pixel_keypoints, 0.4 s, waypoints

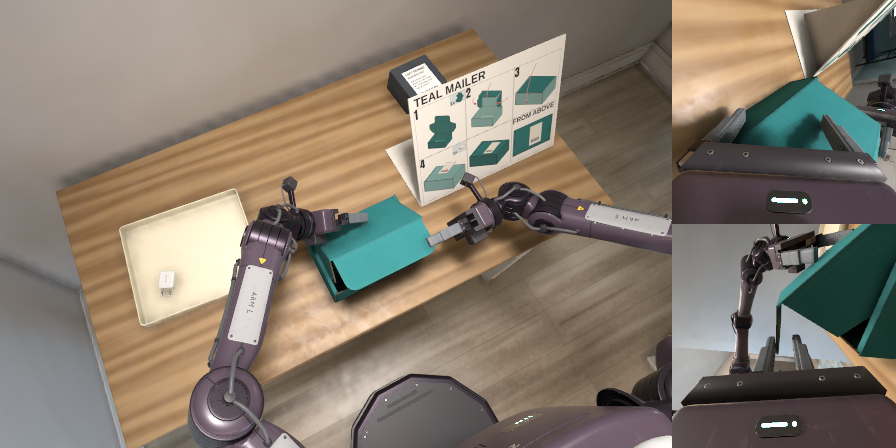R 197 37 901, -89 41 -17, -9 21 97, 24. L 16 -6 996, 66 -6 75, 74 -13 -66, 110. Base. Camera 1025, 0 -38 -93

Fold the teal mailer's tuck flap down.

R646486503602518503595524502 L469499501528490501486500501 B500500500
